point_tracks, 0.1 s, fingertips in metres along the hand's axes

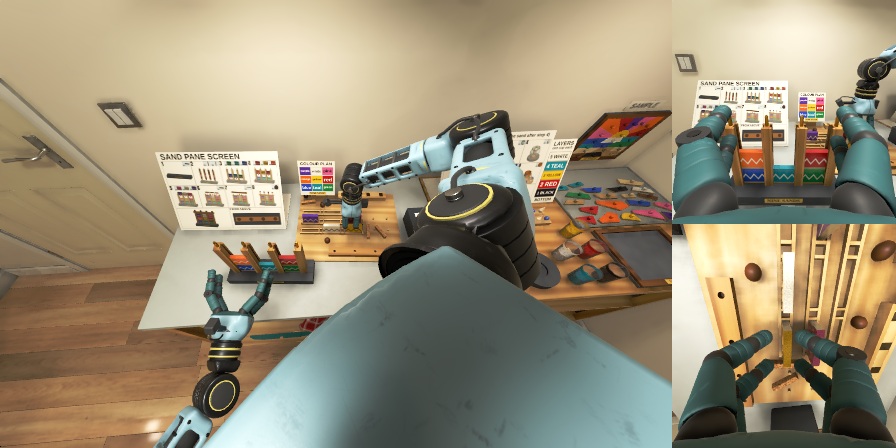R 50 -11 814, 0 52 86, 0 -86 52, 22, tips 19 -19 131, 19 19 131, -19 20 131, -19 -19 131. L -224 128 533, 1 -87 50, 100 1 0, 110, tips 19 63 131, 19 -63 131, -19 -63 131, -19 63 131. Base. Head -49 55. Camera 760, 0 -57 -82
0: (350.6, 200.0, 0.712)
1: (348.9, 225.0, 0.803)
2: (348.5, 215.1, 0.825)
3 thumb: (0.019, -0.019, 0.131)
4 index: (0.019, 0.019, 0.131)
5 middle: (-0.019, 0.020, 0.131)
6 ring: (-0.019, -0.019, 0.131)
10: (228.3, 332.9, 0.473)
11: (268.0, 277.0, 0.532)
12: (213.4, 276.5, 0.533)
13 thumb: (0.019, 0.063, 0.131)
14 index: (0.019, -0.063, 0.131)
15 middle: (-0.019, -0.063, 0.131)
16 ring: (-0.019, 0.063, 0.131)
base: (0.000, 0.000, 0.000)
head: (-0.847, 0.966)

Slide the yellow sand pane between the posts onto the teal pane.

0: (355.3, 200.8, 0.724)
1: (353.0, 225.0, 0.817)
2: (352.6, 215.2, 0.838)
5 middle: (-0.019, 0.019, 0.131)
6 ring: (-0.019, -0.020, 0.131)
10: (228.2, 333.0, 0.473)
11: (267.7, 277.1, 0.532)
12: (213.3, 276.7, 0.533)
